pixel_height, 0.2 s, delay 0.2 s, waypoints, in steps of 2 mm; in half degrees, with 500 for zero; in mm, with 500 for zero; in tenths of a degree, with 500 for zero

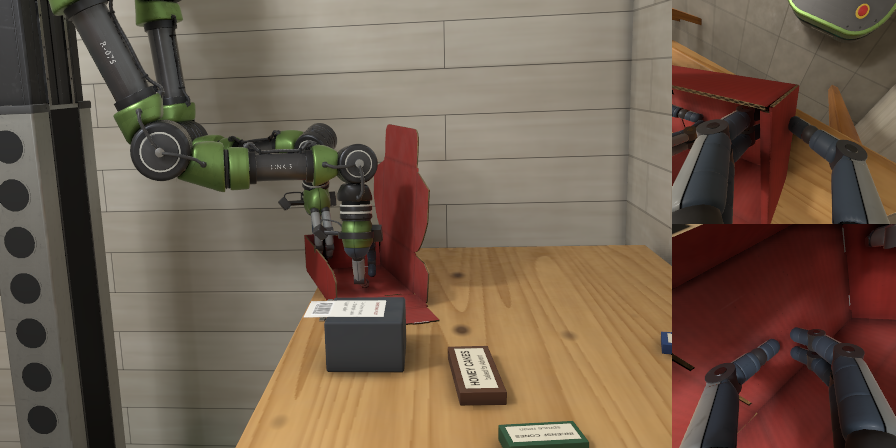R 41 382 1403, 11 85 52, 17 -53 83, 11, tips 0 -13 145, 12 15 147, -12 14 146. L -45 369 1557, 7 94 -33, -18 33 92, 16, tips 0 12 142, 12 -21 147, -12 -21 147. Base. Camera 1187, -1 19 98, 100 4 0

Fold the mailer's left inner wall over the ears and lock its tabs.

R364280397500500500533t500467505i500500500m500500499 L322251409490499498484t500486493i500523491m500525490 B500500500
